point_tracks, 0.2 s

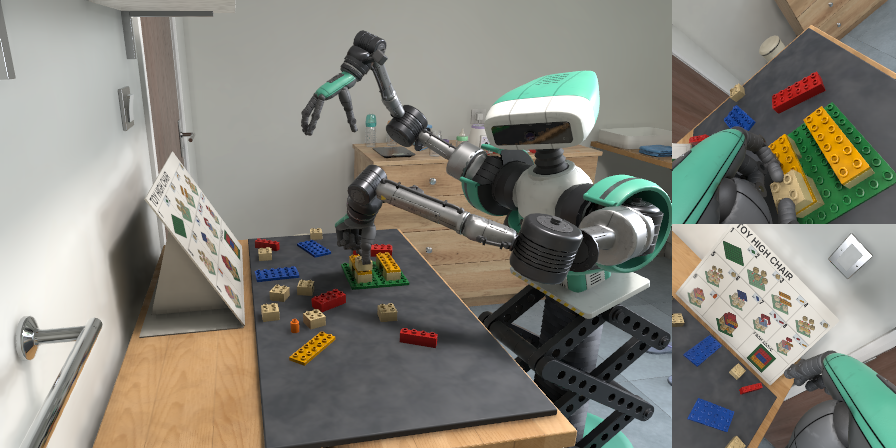R -10 -233 1297, 0 94 33, -94 12 -33, 96, tips 15 -12 123, 21 106 124, 4 106 125, -13 107 122, -28 104 102. L 57 83 1150, 1 96 28, 17 28 -94, 8, tips 17 -31 106, 19 -63 105, 6 -45 63, -10 -42 56, -22 -42 51. Base. Camera 513, -1 -95 -32
0: (330.5, 77.2, 1.258)
1: (352.7, 126.6, 1.317)
2: (308.2, 129.3, 1.278)
3: (0.015, -0.012, 0.123)
4: (0.021, 0.106, 0.124)
5: (0.004, 0.106, 0.125)
6: (-0.013, 0.107, 0.122)
7: (-0.028, 0.104, 0.102)
10: (361.7, 207.9, 1.116)
11: (362.6, 263.7, 1.137)
12: (359.8, 259.2, 1.163)
13: (0.017, -0.031, 0.106)
14: (0.019, -0.063, 0.105)
15: (0.006, -0.045, 0.063)
16: (-0.010, -0.042, 0.056)
17: (-0.022, -0.042, 0.051)
base: (0.000, 0.000, 0.000)

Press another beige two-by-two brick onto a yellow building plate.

0: (329.3, 77.8, 1.258)
1: (351.5, 127.1, 1.317)
2: (307.0, 129.9, 1.278)
10: (362.1, 219.3, 1.116)
11: (362.3, 273.1, 1.148)
12: (360.4, 269.2, 1.166)
13: (0.019, -0.043, 0.101)
14: (0.020, -0.052, 0.102)
15: (0.006, -0.045, 0.062)
16: (-0.010, -0.041, 0.057)
